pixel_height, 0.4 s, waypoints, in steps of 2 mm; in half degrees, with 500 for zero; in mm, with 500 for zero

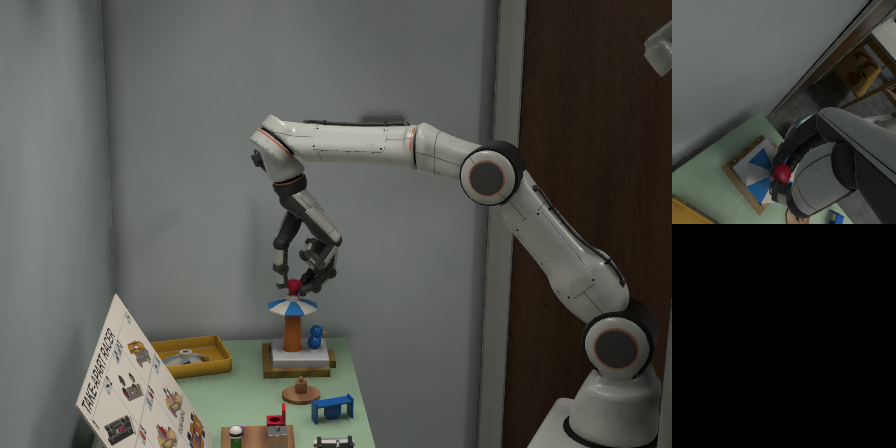R -80 649 1930, -32 94 -12, 87 34 34, 21, tips 21 48 176, 33 90 178, 8 90 178, -15 60 80, -31 59 73. Camera 1581, 0 26 96, 100 -1 0

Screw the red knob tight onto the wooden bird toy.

R291282466498596499486t502515496i499491497m500493497r500500500l501500500
